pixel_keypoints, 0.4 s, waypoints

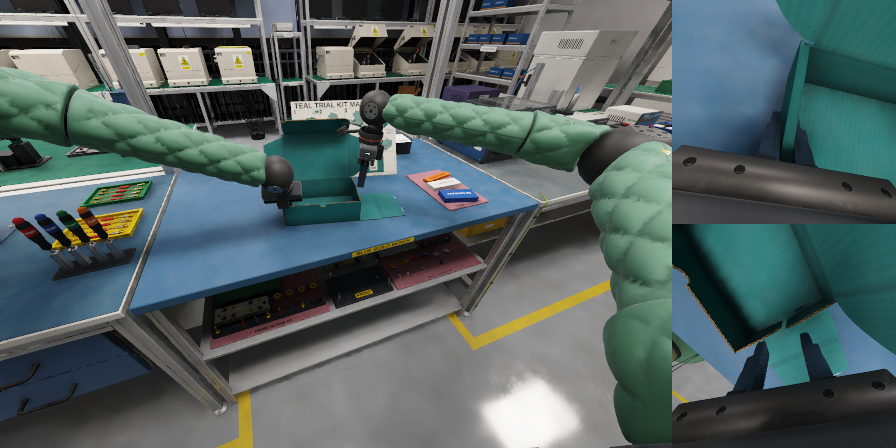R 81 -141 742, -12 78 61, 14 -59 79, 40. L -163 -66 771, -8 27 96, 99 -8 10, 10. Base. Head -8 38. Camera 457, 0 -78 -62

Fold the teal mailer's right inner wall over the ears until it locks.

R554381522540440526549431515 L445451506454470506448471507 B500500500
